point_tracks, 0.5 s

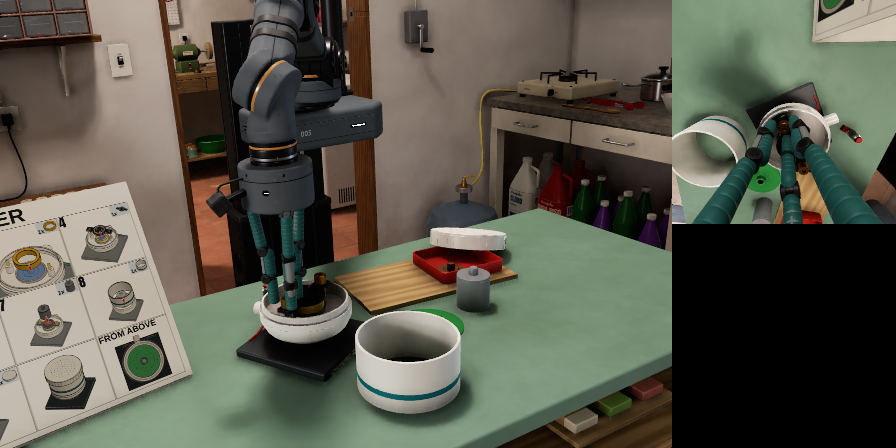R -70 102 909, 6 94 34, -98 -1 20, 25. Camera 499, -6 -94 -33
0: (278.8, 214.9, 0.868)
1: (301.5, 293.9, 0.904)
2: (271.4, 293.0, 0.913)

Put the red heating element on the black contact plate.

0: (275.4, 194.9, 0.867)
1: (300.1, 274.3, 0.904)
2: (265.6, 275.2, 0.908)
